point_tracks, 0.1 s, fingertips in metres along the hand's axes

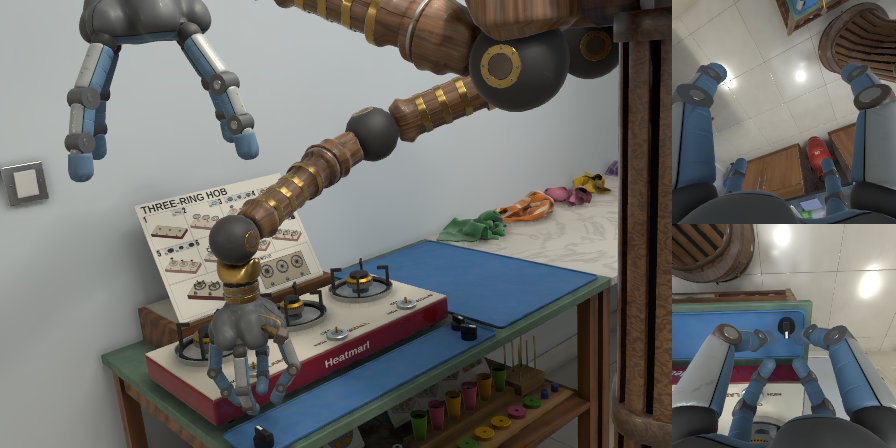R -137 297 1164, 10 96 25, -99 7 14, 45, tips 0 -32 179, 32 0 179, 0 32 179, -32 0 179. L -183 -85 718, 10 96 25, 51 -27 82, 195, tips 0 110 179, 110 0 179, 0 -110 179, -110 0 179. Base. Camera 661, -10 -96 -25
0: (246.8, 330.2, 1.134)
1: (274.1, 393.3, 1.160)
2: (238.0, 394.5, 1.169)
3 thumb: (0.000, -0.032, 0.179)
4 index: (0.032, 0.000, 0.179)
5 middle: (0.000, 0.032, 0.179)
6 ring: (-0.032, 0.000, 0.179)
10: (145.4, 27.7, 0.688)
11: (228.4, 128.6, 0.806)
12: (82.0, 163.2, 0.630)
13 thumb: (0.000, 0.110, 0.179)
14 index: (0.110, 0.000, 0.179)
15 middle: (0.000, -0.110, 0.179)
16 ring: (-0.110, 0.000, 0.179)
base: (0.000, 0.000, 0.000)

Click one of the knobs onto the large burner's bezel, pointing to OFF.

0: (247.6, 336.1, 1.131)
1: (275.3, 399.1, 1.157)
2: (238.9, 400.5, 1.165)
10: (145.6, 27.6, 0.688)
11: (228.5, 128.6, 0.807)
12: (82.2, 162.9, 0.630)
